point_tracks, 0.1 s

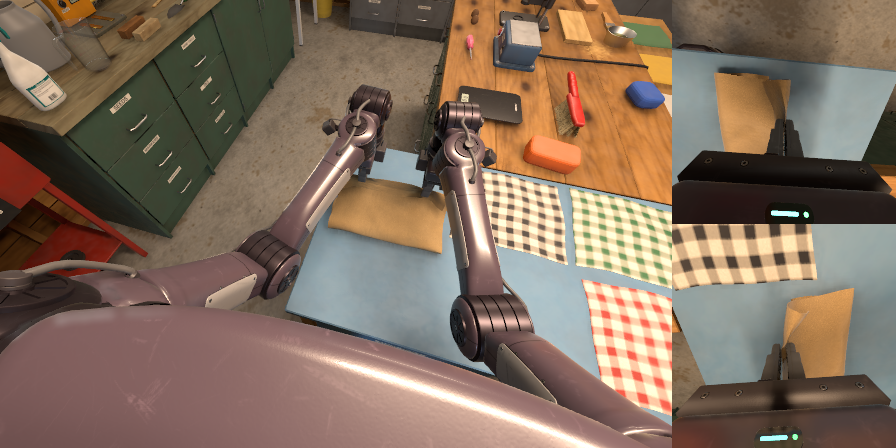R 228 -86 691, 1 51 86, -27 83 -49, 8. L 70 -126 714, 1 51 86, 28 -83 48, 2. Base. Camera 1518, 0 -51 -86
0: (440.7, 154.4, 0.587)
1: (425.8, 184.5, 0.698)
2: (424.6, 193.2, 0.684)
10: (366.1, 139.6, 0.611)
11: (362.9, 171.8, 0.720)
12: (360.9, 178.1, 0.709)
base: (0.000, 0.000, 0.000)

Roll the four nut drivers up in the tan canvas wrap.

0: (439.4, 155.5, 0.601)
1: (425.0, 185.9, 0.710)
2: (423.9, 193.0, 0.698)
10: (366.7, 141.1, 0.624)
11: (363.2, 172.8, 0.733)
12: (361.5, 178.4, 0.723)
